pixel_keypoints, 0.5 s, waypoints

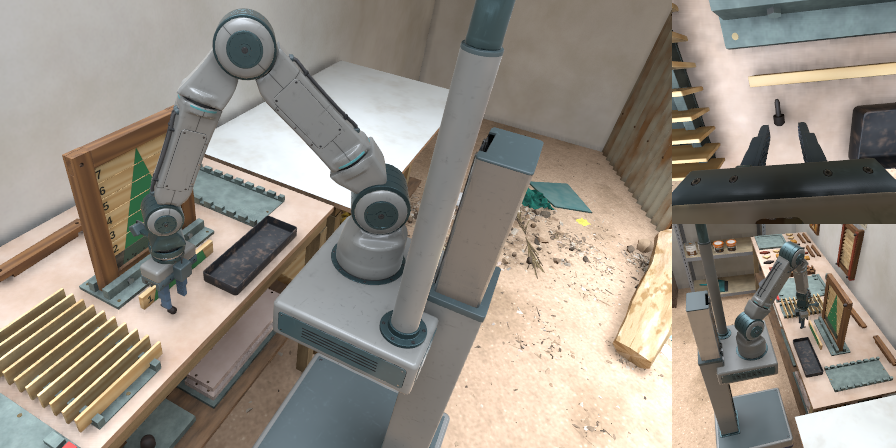R -352 157 1034, -10 80 60, 45 -50 74, 36. Base. Camera 827, 10 -79 -60

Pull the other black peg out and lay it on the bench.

R344407496340489496357471496 B500500500
